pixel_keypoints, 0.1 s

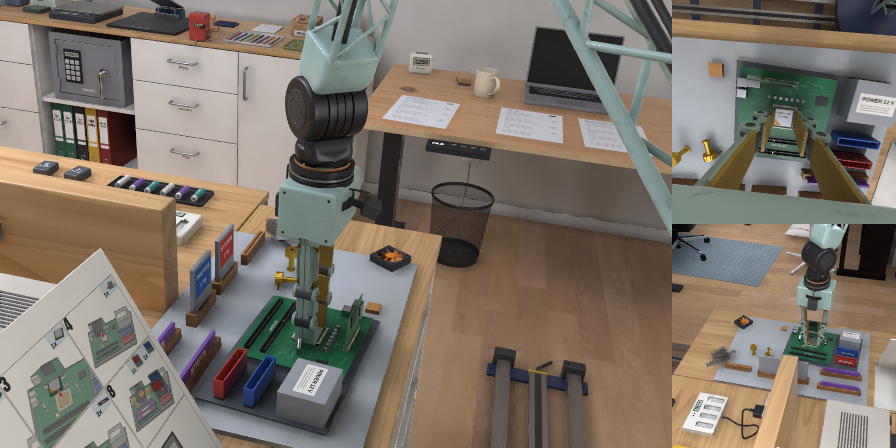R -37 146 1099, -7 89 45, -31 41 -86, 37. Base. Camera 682, 7 -89 -45

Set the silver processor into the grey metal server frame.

R480513493485596507465641478 B500500500
